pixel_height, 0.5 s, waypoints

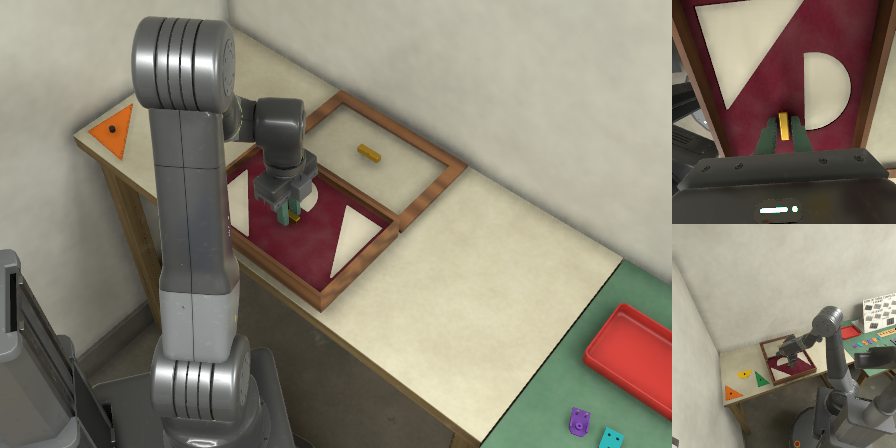R -79 1102 870, 1 100 -1, 65 0 76, 20. Base. Camera 1148, 0 79 61, 100 0 0

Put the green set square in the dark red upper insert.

R274195072500478500500 B500500500
